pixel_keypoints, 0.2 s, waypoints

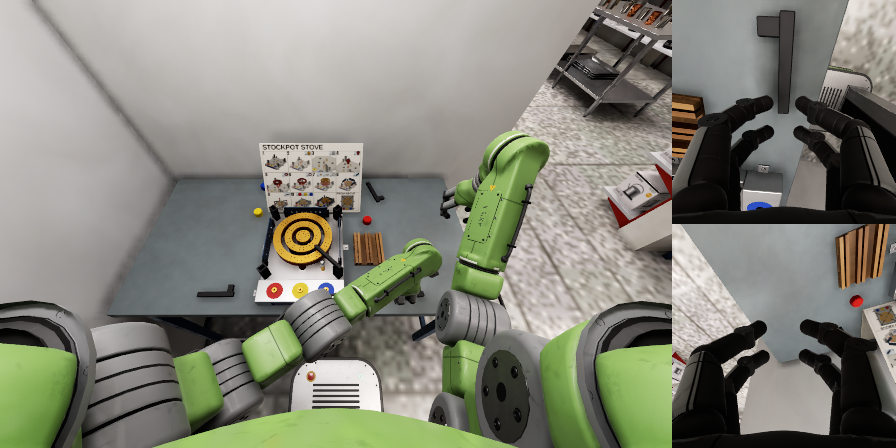R 345 -34 654, 9 34 94, -94 -27 19, 34, tips 18 -25 146, 18 25 146, -18 25 146, -18 -25 146. L 213 227 783, 0 57 82, 13 81 -57, 22, tips 19 19 146, 18 -19 146, -18 -19 146, -18 19 147. Base. Head 0 55. Camera 845, 0 -57 -82

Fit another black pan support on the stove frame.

R641451500628483501611478499t500500500i500500500m500500500r500500500 L570583532562614524559591533t500506500i500494500m500494500r500506500 B500500500
